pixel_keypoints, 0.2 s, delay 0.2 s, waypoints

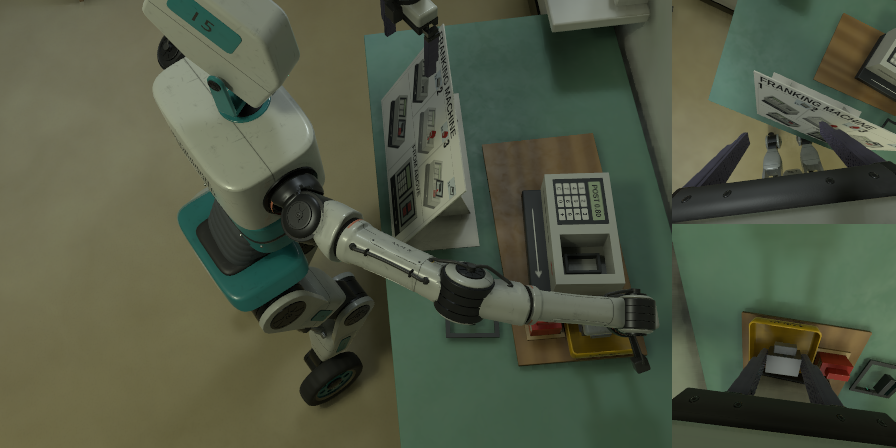R 532 202 1541, 11 19 98, -99 11 9, 59. L 154 -364 1599, 11 45 89, 56 71 -43, 128. Base. Camera 2385, -11 -45 -89

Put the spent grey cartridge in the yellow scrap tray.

R775646512783650511738657511 L571179500 B500500500
